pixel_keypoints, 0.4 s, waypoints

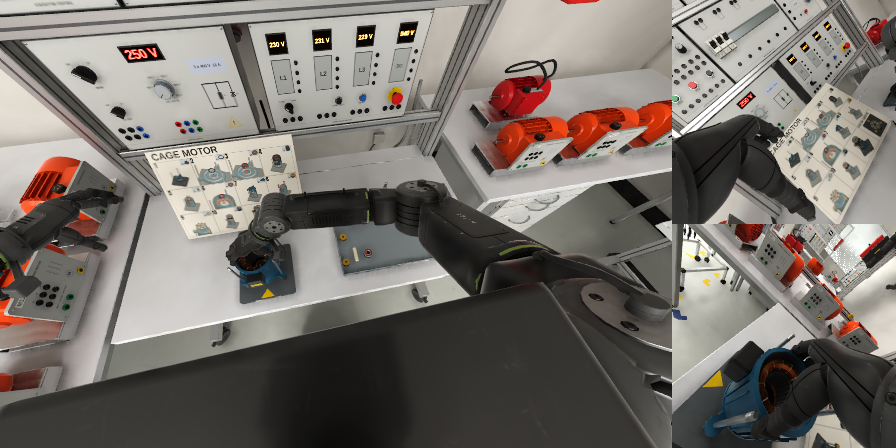R -219 94 610, 0 50 87, -98 17 -10, 81, tips 16 -8 103, 18 98 99, 3 98 101, -12 96 99, -23 90 84. L -449 -2 442, 9 10 99, -21 98 -8, 81, tips 13 10 103, 18 -89 104, 3 -90 105, -11 -90 102, -24 -88 86. Base. Camera 719, 0 -50 -87

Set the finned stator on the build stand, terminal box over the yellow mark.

R402520491436545493402554493t499541499i499479506m501485502r501493502l500500500 L182484498266534499280460499 B500500500
